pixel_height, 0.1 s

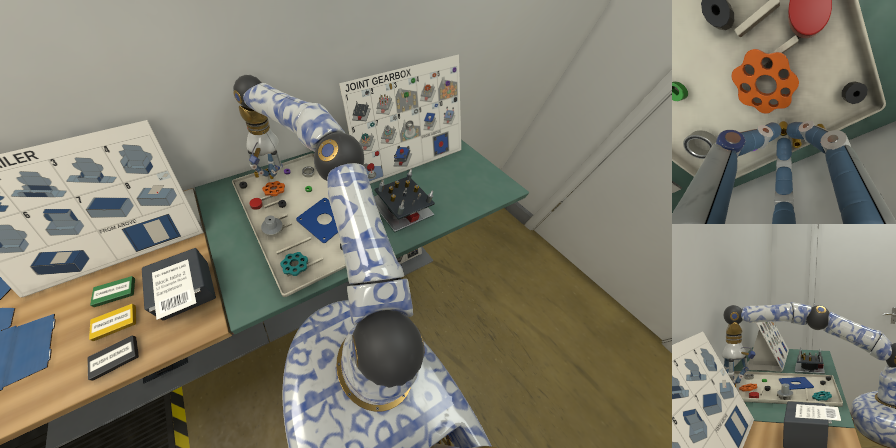R -211 576 648, 0 100 -1, -84 0 55, 10, tips 0 -13 147, 11 6 147, -11 6 147. Base. Camera 612, 0 80 60, 100 0 0

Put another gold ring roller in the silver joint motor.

R269171032500500500501t500500500i500500500m500500500
